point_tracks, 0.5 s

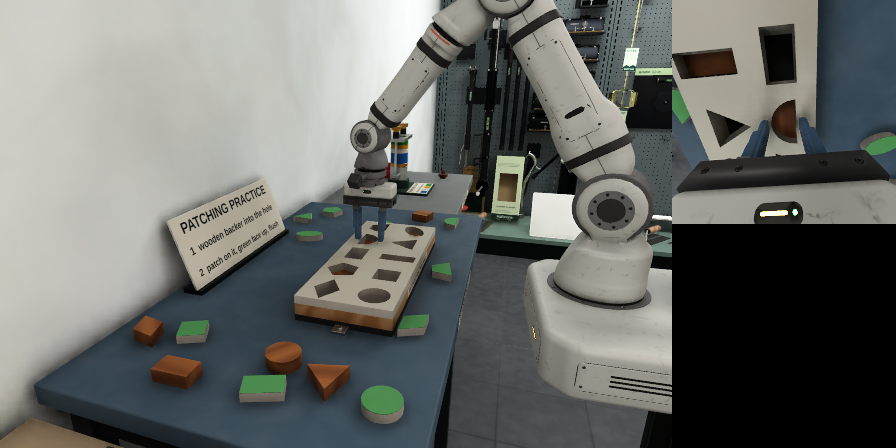R 77 24 1064, 1 95 32, -94 -10 33, 43. Base. Camera 420, -1 -95 -32
0: (369.2, 182.3, 1.026)
1: (381.9, 234.9, 1.054)
2: (355.5, 232.0, 1.075)
base: (0.000, 0.000, 0.000)

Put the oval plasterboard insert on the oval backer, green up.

0: (364.1, 172.8, 1.030)
1: (379.5, 226.4, 1.052)
2: (348.3, 222.0, 1.084)
